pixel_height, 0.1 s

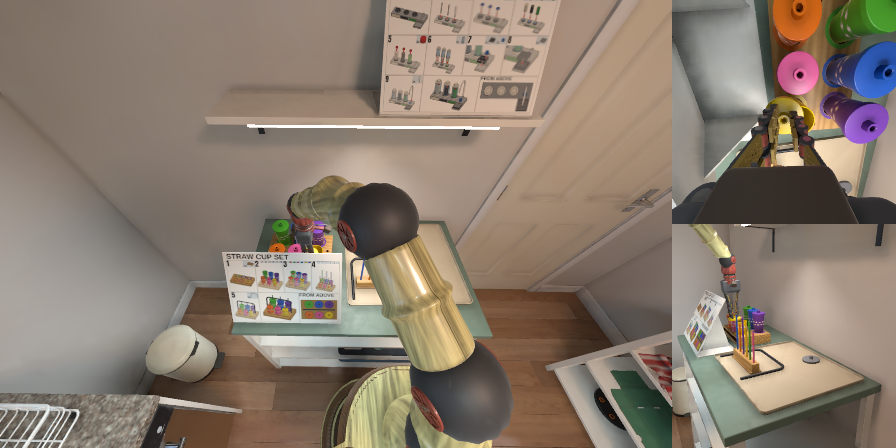R -105 753 523, 0 100 7, 5 -7 100, 16. Base. Camera 915, 0 75 67, 100 0 0

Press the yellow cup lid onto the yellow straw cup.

R312249157512500499484 B500500500
